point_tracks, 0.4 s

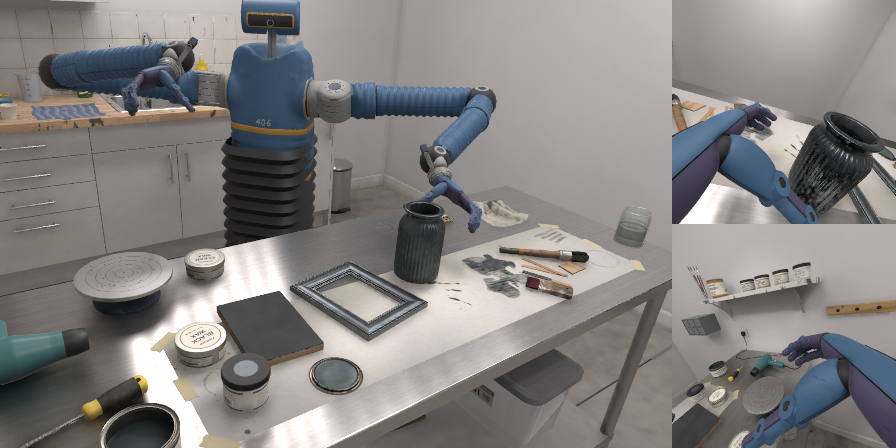R -422 -287 1256, 40 82 -41, -79 8 -61, 116, tips 15 -27 139, 23 111 142, 6 111 142, -11 111 137. L 259 -13 1337, -51 73 -46, -83 -28 48, 116, tips 15 49 123, 23 -135 125, 6 -135 125, -11 -136 120. Camera 647, 6 -91 -42
0: (150.8, 71.6, 1.305)
1: (189.6, 107.5, 1.297)
2: (134.3, 104.1, 1.214)
3: (0.015, -0.027, 0.139)
4: (0.023, 0.111, 0.142)
5: (0.006, 0.111, 0.142)
6: (-0.011, 0.111, 0.137)
10: (452.5, 186.0, 1.392)
11: (410.5, 211.0, 1.370)
12: (458.7, 225.2, 1.304)
13: (0.015, 0.049, 0.123)
14: (0.023, -0.135, 0.125)
15: (0.006, -0.135, 0.125)
16: (-0.011, -0.136, 0.120)

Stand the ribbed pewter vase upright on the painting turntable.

0: (150.8, 71.8, 1.304)
1: (189.7, 107.7, 1.296)
2: (134.4, 104.3, 1.214)
10: (441.4, 195.6, 1.355)
11: (398.0, 221.5, 1.333)
12: (446.9, 236.6, 1.267)
13: (0.015, 0.041, 0.131)
14: (0.023, -0.126, 0.132)
15: (0.006, -0.126, 0.132)
16: (-0.011, -0.128, 0.127)
